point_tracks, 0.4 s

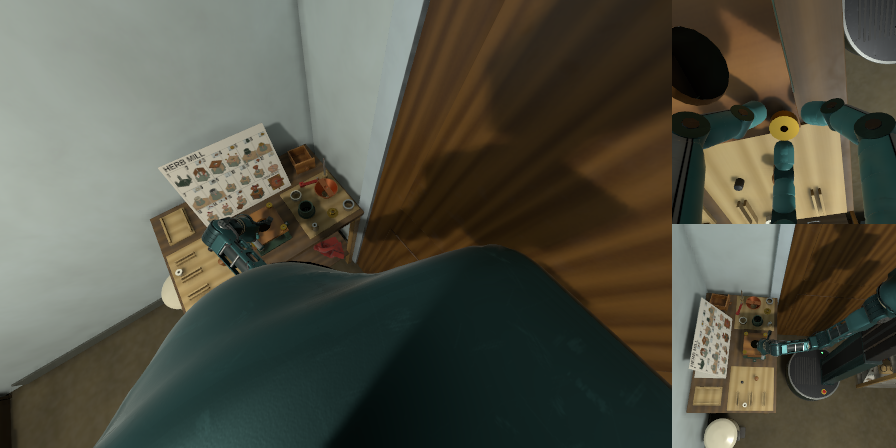R -309 72 850, 0 46 89, -16 88 -45, 34, tips 0 -26 152, 22 13 152, -22 13 152. Base. Camera 1702, 0 -45 -89
0: (241.7, 228.1, 0.743)
1: (255.8, 235.4, 0.862)
2: (251.2, 248.5, 0.838)
3: (0.000, -0.026, 0.152)
4: (0.022, 0.013, 0.152)
5: (-0.022, 0.013, 0.152)
base: (0.000, 0.000, 0.000)

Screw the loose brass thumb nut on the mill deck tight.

0: (241.6, 228.3, 0.742)
1: (251.5, 235.8, 0.861)
2: (255.4, 247.9, 0.839)
3: (0.000, -0.026, 0.153)
4: (0.021, 0.012, 0.152)
5: (-0.022, 0.013, 0.153)
